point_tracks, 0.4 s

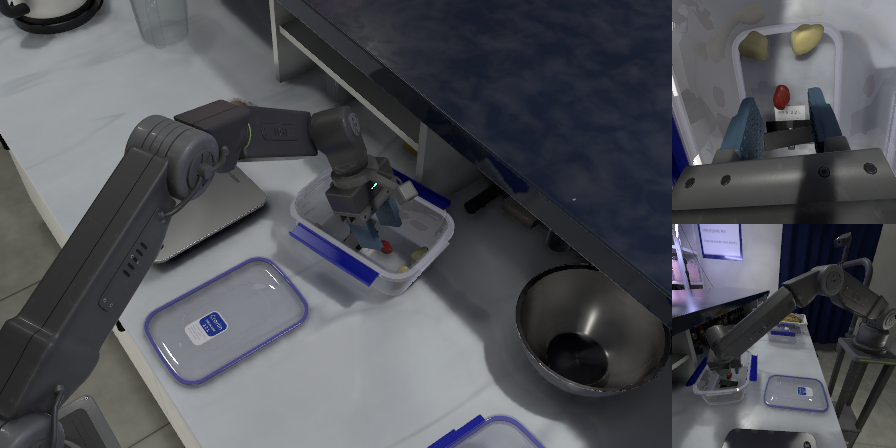R 66 9 1165, 36 77 52, -57 62 -54, 44. Camera 936, -1 -66 -75
0: (351.1, 164.4, 1.102)
1: (389.5, 215.6, 1.182)
2: (366.7, 242.0, 1.147)

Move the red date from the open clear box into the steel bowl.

0: (357.0, 179.3, 1.112)
1: (394.6, 228.6, 1.193)
2: (372.8, 255.5, 1.158)
